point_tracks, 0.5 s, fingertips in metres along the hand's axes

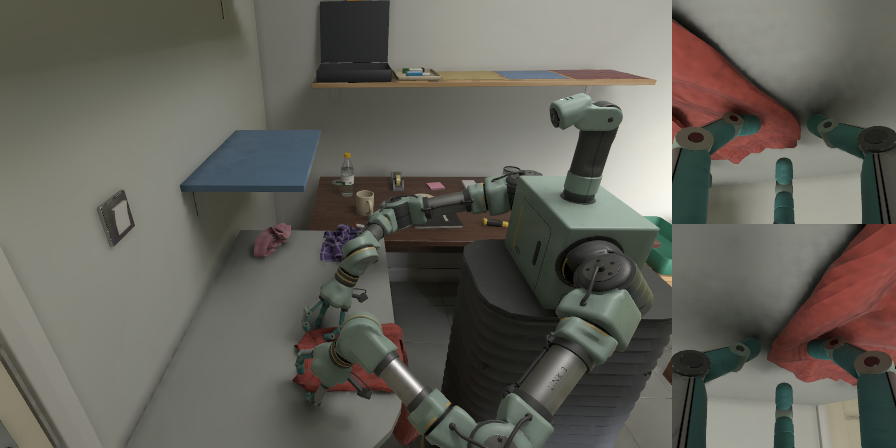R -48 277 1033, -46 86 21, 0 24 -97, 50, tips 0 -33 147, 28 17 146, -29 17 146. L -54 358 885, -43 62 66, -12 68 -72, 49, tips 0 33 146, 28 -17 146, -28 -16 147. Base. Camera 1543, -2 -88 -48
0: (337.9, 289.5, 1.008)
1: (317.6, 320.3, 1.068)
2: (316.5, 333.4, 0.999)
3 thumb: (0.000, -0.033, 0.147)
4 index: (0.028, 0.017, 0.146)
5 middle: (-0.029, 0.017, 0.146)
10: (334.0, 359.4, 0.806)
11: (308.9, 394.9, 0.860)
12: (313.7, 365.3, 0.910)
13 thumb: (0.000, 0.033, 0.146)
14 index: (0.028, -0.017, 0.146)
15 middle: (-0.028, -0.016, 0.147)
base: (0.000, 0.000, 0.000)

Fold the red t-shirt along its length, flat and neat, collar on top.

0: (338.3, 290.8, 1.007)
1: (317.8, 322.9, 1.059)
2: (317.0, 333.1, 1.006)
3 thumb: (0.000, -0.023, 0.147)
4 index: (0.021, 0.012, 0.146)
5 middle: (-0.022, 0.013, 0.146)
10: (335.0, 359.5, 0.809)
11: (310.4, 391.3, 0.868)
12: (314.1, 368.6, 0.907)
13 thumb: (0.000, 0.025, 0.146)
14 index: (0.022, -0.013, 0.146)
15 middle: (-0.019, -0.011, 0.147)
